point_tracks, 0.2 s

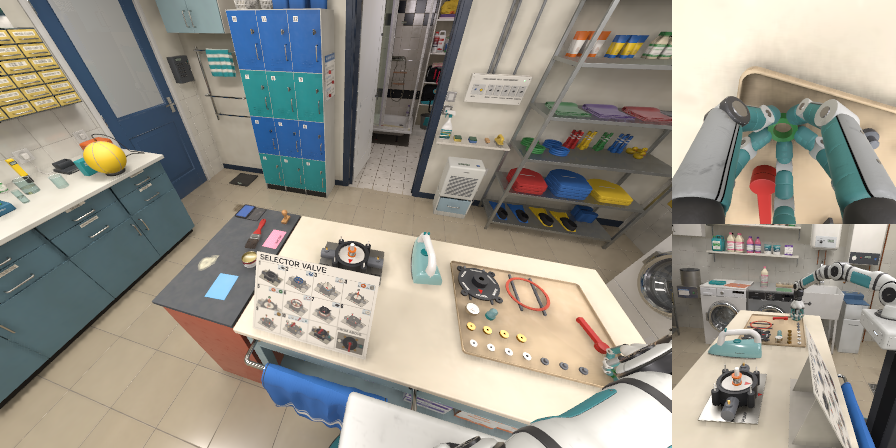R 890 474 735, 0 76 66, -61 -52 59, 23, tips 0 -20 146, 18 -6 146, 11 15 145, -12 17 146, -20 -6 146. Base. Head 15 41. Camera 861, 0 -75 -66
0: (650.7, 359.1, 0.656)
1: (626.2, 379.5, 0.722)
2: (607.8, 367.1, 0.747)
3: (0.000, -0.020, 0.146)
4: (0.018, -0.006, 0.146)
5: (0.011, 0.015, 0.145)
6: (-0.012, 0.017, 0.146)
7: (-0.020, -0.006, 0.146)
base: (0.000, 0.000, 0.000)
head: (0.263, 0.722)

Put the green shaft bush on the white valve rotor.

0: (654.3, 357.2, 0.649)
1: (625.8, 375.9, 0.719)
2: (613.6, 367.7, 0.736)
3: (0.000, -0.010, 0.141)
4: (0.003, -0.001, 0.138)
5: (0.003, 0.004, 0.138)
6: (-0.003, 0.004, 0.138)
7: (-0.005, -0.002, 0.138)
